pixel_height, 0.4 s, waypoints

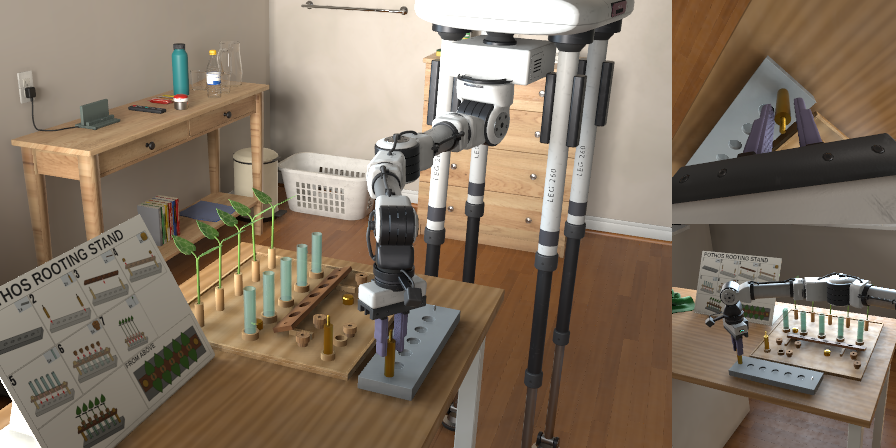R 107 687 1229, 0 100 0, -85 0 -52, 25. Base. Camera 775, 1 35 94, 100 -2 0

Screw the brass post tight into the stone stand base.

R389345088500391501500 B500500500
